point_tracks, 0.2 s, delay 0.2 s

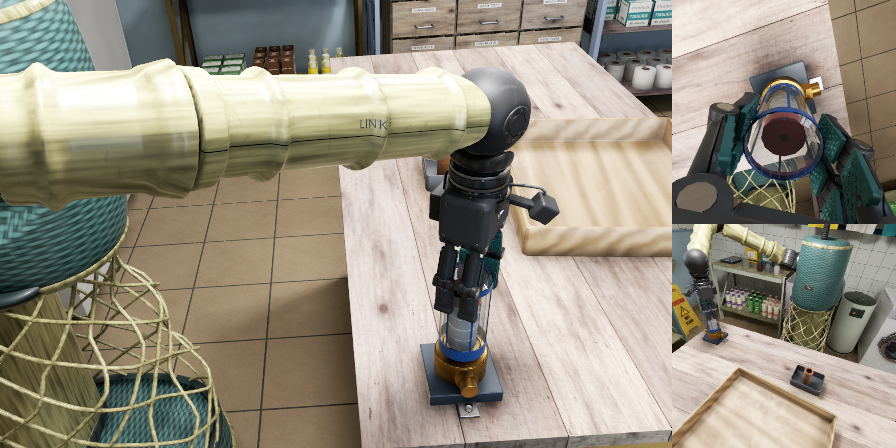R 159 77 743, 4 82 57, -53 50 -68, 57. Camera 1511, -5 -82 -57
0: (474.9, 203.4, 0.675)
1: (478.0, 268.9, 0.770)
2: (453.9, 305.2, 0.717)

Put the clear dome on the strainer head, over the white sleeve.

0: (473.0, 205.7, 0.676)
1: (490.3, 284.8, 0.748)
2: (440.2, 292.0, 0.741)
